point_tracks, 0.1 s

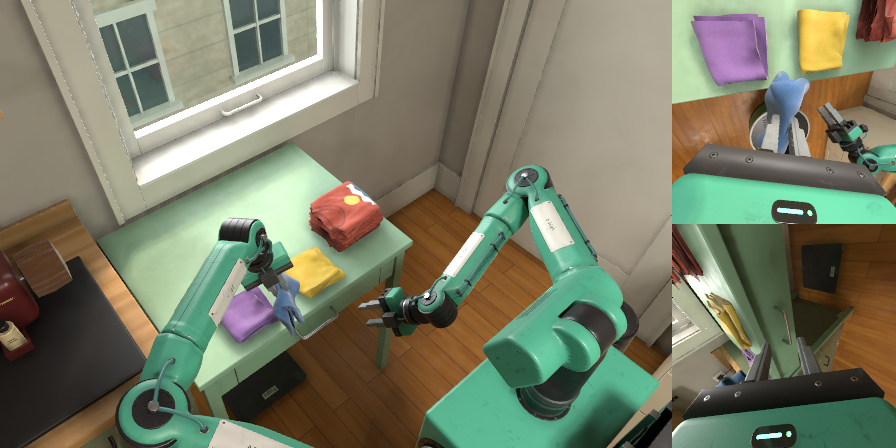R 81 231 1347, -73 19 66, 42 88 22, 38. L -128 142 1185, 25 57 78, 88 -48 6, 14. Base. Camera 1912, 1 -67 -74
0: (405.4, 310.1, 1.268)
1: (362.4, 304.2, 1.341)
2: (371.7, 323.3, 1.353)
10: (258.3, 259.1, 1.091)
11: (284.7, 283.0, 1.186)
12: (271.2, 290.4, 1.184)
base: (0.000, 0.000, 0.000)

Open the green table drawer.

0: (394.4, 317.8, 1.287)
1: (351.0, 310.5, 1.354)
2: (359.7, 329.2, 1.369)
10: (258.1, 258.9, 1.090)
11: (283.2, 283.6, 1.185)
12: (272.4, 289.6, 1.183)
